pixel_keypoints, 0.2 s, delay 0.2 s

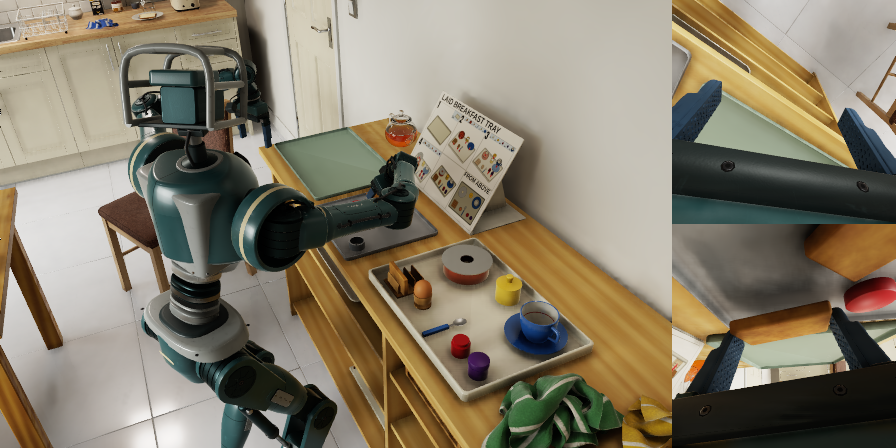R 143 -103 1850, -23 30 93, -86 39 -34, 81. L -247 -262 1821, 7 84 54, -72 -34 61, 110. Base. Camera 976, -6 -84 -55

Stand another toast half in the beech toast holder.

R561417482553429483538458478 L413316500 B500500500
